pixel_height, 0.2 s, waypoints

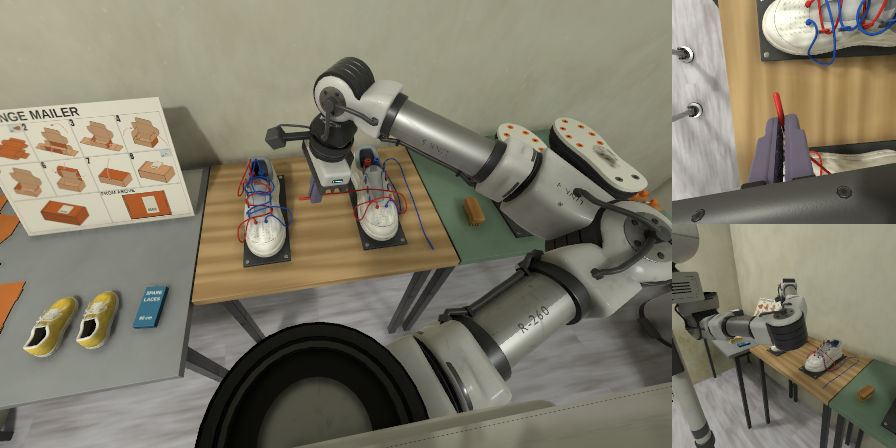R -41 412 376, -23 97 6, -32 -14 94, 4. Base. Head -9 54. Camera 620, 0 80 59, 100 0 0

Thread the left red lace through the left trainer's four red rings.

R297172272503509516496 B500500500
